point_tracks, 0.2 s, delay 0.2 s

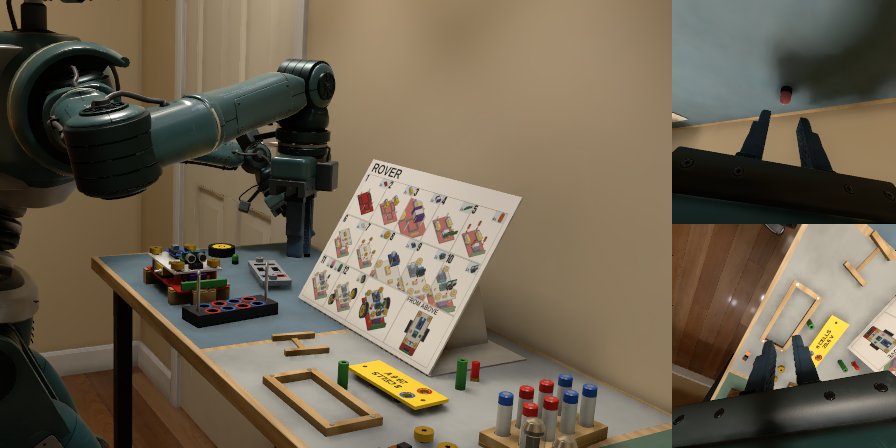R -49 28 1117, -5 98 20, 28 -18 94, 21. L -65 23 1947, 56 83 6, 18 -19 97, 33. Base. Camera 471, 5 -98 -20
0: (301.4, 153.2, 1.093)
1: (292.7, 247.8, 1.098)
2: (302.7, 241.5, 1.136)
10: (276.4, 189.6, 1.940)
11: (308.7, 231.0, 1.973)
12: (303.7, 235.6, 1.922)
base: (0.000, 0.000, 0.000)

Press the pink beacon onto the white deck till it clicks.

0: (301.3, 153.2, 1.093)
1: (292.7, 247.9, 1.098)
2: (302.7, 241.6, 1.136)
10: (275.5, 200.0, 1.941)
11: (308.0, 240.9, 1.974)
12: (303.1, 246.0, 1.923)
